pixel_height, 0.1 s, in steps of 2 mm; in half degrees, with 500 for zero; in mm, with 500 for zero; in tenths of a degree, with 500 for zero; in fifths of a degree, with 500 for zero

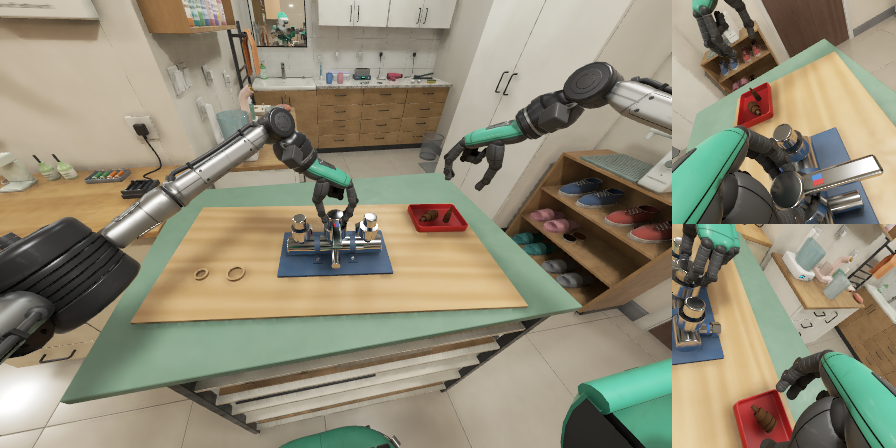R 296 256 447, 0 100 1, -71 -1 70, 50, tips 15 14 124, 24 79 125, 6 79 125, -10 41 66, -22 39 60. L 6 328 397, 4 99 -14, -97 0 -26, 31, tips 15 -22 124, 24 -68 125, 6 -68 125, -10 -43 56, -22 -41 51. Base. Head -11 36. Camera 1333, 1 67 75, 100 -2 0

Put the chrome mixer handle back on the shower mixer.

R463178538500500500501t500499500i501500500m500500500r500500500l500500500 L334219496499500501485t504462485i497520493m499518493r500500500l500500500
